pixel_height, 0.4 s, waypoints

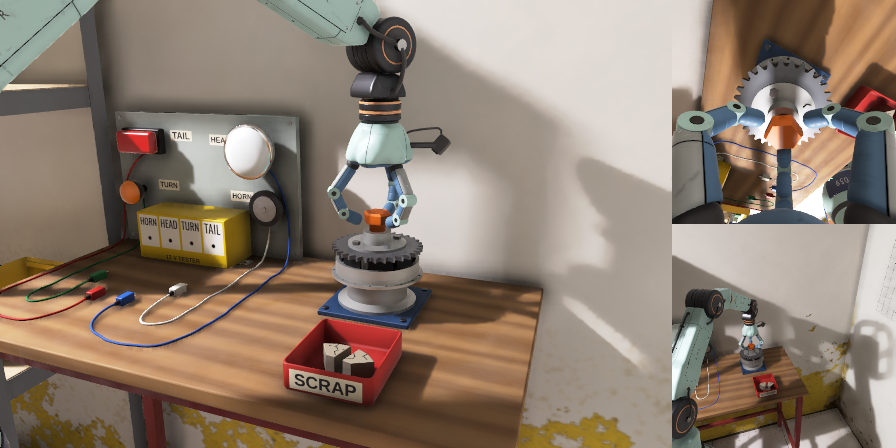R 61 234 813, 0 100 0, -46 0 -89, 47, tips 0 -31 132, 26 16 132, -28 16 133. Camera 365, 0 28 96, 100 1 0

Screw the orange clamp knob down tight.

R371192178500504500522t500489513i511505513m491505512
